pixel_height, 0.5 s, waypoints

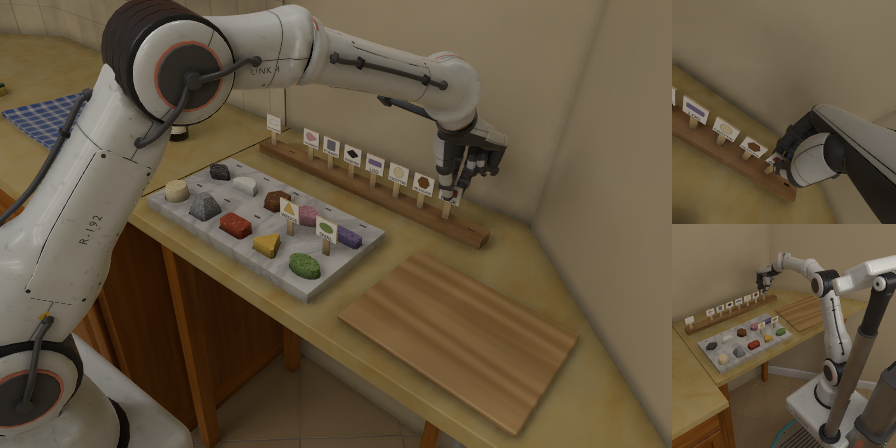R 247 511 840, 3 100 4, 62 -5 78, 0, tips 21 56 177, 34 77 178, 9 77 178, -14 58 83, -30 58 75. Base. Camera 604, 2 58 81, 100 -4 0

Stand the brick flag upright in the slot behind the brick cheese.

R444160154t501510497i499497499m499495497r499502496l500501497 B500500500
